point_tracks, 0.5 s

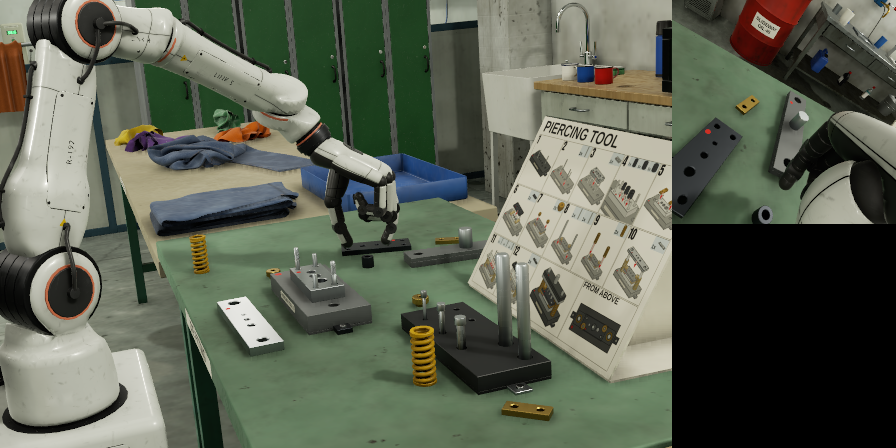R 56 22 1585, 8 97 24, 100 -8 1, 30, tips 21 31 177, 21 102 178, 9 62 105, -14 57 94, -31 55 84. Base. Camera 469, -9 -97 -24
0: (361.0, 170.1, 1.556)
1: (352.1, 236.1, 1.584)
2: (379.3, 233.8, 1.585)
3: (0.021, 0.031, 0.177)
4: (0.021, 0.102, 0.178)
5: (0.009, 0.062, 0.105)
6: (-0.014, 0.057, 0.094)
7: (-0.031, 0.055, 0.084)
base: (0.000, 0.000, 0.000)

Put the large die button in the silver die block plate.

0: (361.1, 174.9, 1.557)
1: (352.6, 240.7, 1.587)
2: (379.8, 238.1, 1.587)
3: (0.022, 0.030, 0.177)
4: (0.021, 0.101, 0.178)
5: (0.009, 0.062, 0.104)
6: (-0.014, 0.057, 0.093)
7: (-0.030, 0.055, 0.084)
